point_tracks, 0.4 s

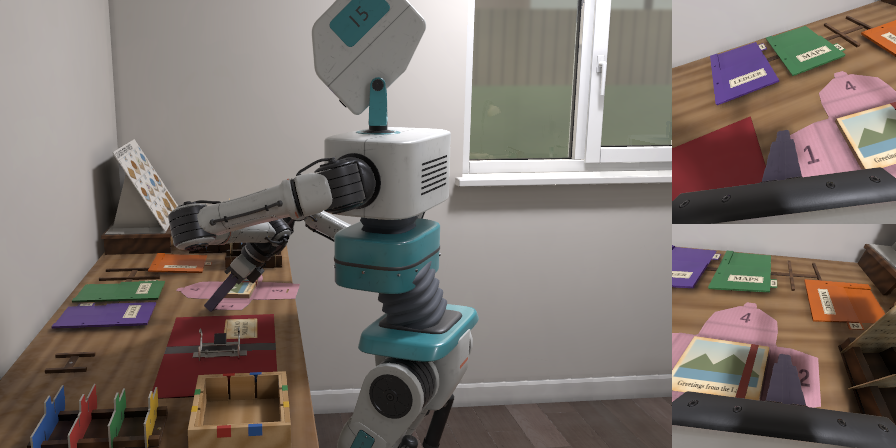R -277 143 2119, -67 72 19, 6 -21 98, 0. L -310 201 1854, -64 72 28, 19 -20 96, 0. Base. Camera 602, 0 -98 -21
0: (264.9, 243.1, 2.096)
1: (236.8, 274.2, 2.109)
2: (238.1, 272.2, 2.129)
10: (239.4, 269.8, 1.821)
11: (211.7, 302.5, 1.864)
12: (208.8, 304.9, 1.844)
base: (0.000, 0.000, 0.000)

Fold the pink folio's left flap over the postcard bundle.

0: (264.7, 245.6, 2.098)
1: (237.1, 277.2, 2.111)
2: (238.4, 275.2, 2.131)
10: (238.9, 264.5, 1.821)
11: (211.4, 297.1, 1.865)
12: (208.4, 299.6, 1.845)
